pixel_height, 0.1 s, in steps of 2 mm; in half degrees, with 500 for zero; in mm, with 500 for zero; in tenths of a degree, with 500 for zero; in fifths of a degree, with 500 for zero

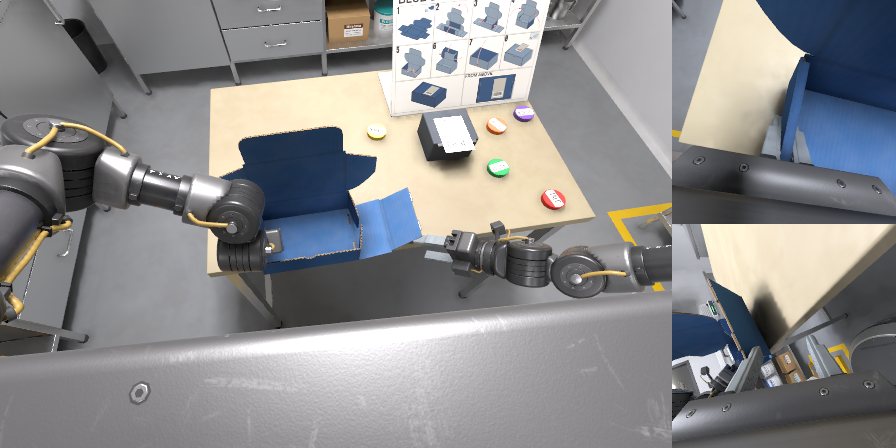R 203 696 293, -73 56 39, 53 83 -20, 61. L -172 699 313, -8 87 48, 99 -1 17, 9. Base. Head -6 63. Camera 1578, 0 89 45, 100 0 0

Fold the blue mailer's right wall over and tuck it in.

R418233462503484485501 L261240438501501501496 B500500500
